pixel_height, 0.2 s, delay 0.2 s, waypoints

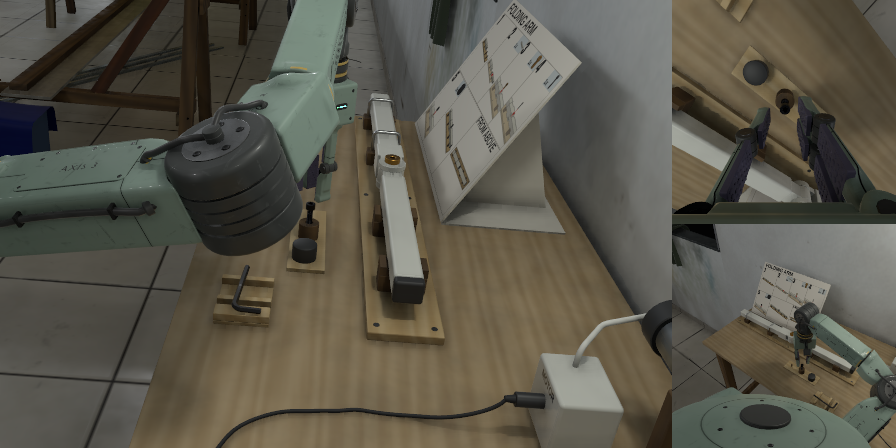R 7 422 905, 0 100 0, -65 0 76, 30. Base. Camera 513, 4 47 88, 100 -9 0

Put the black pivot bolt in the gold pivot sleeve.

R311195072500501500500 B499500500
